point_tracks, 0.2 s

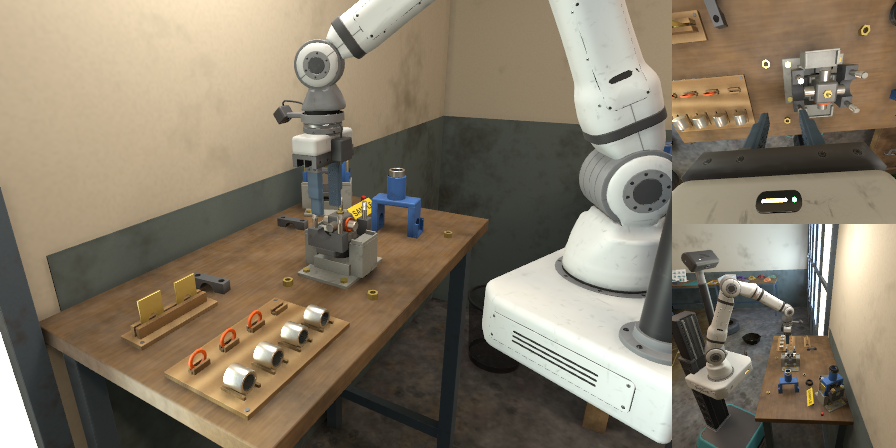R -16 -35 791, 4 94 35, 54 -31 78, 43. Base. Camera 407, -2 -93 -36
0: (322.3, 131.2, 0.749)
1: (315.0, 207.4, 0.767)
2: (335.5, 197.2, 0.816)
base: (0.000, 0.000, 0.000)

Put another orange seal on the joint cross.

0: (296.0, 136.3, 0.711)
1: (289.7, 216.7, 0.726)
2: (312.7, 205.6, 0.776)
